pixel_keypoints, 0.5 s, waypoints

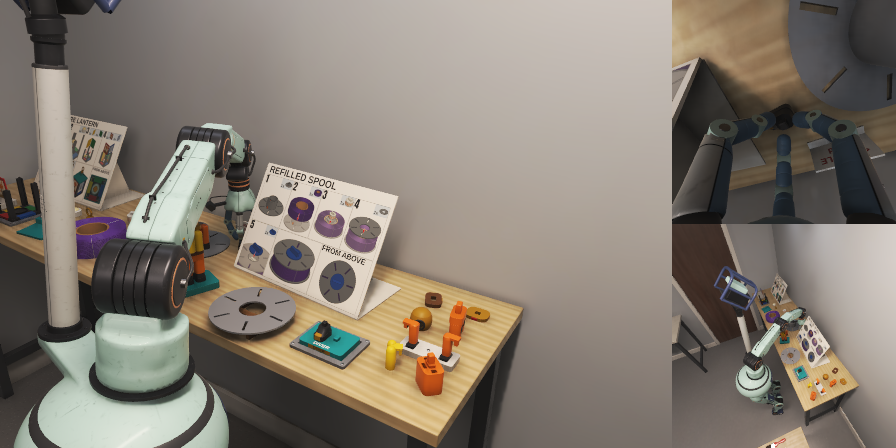R -272 37 1597, 0 92 39, -7 -39 92, 24, tips 0 -20 146, 17 10 146, -18 10 147. Base. Camera 1550, 1 -92 -39

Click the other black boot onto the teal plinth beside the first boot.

R404462501407521508407517494t500505500i494497500m507496500
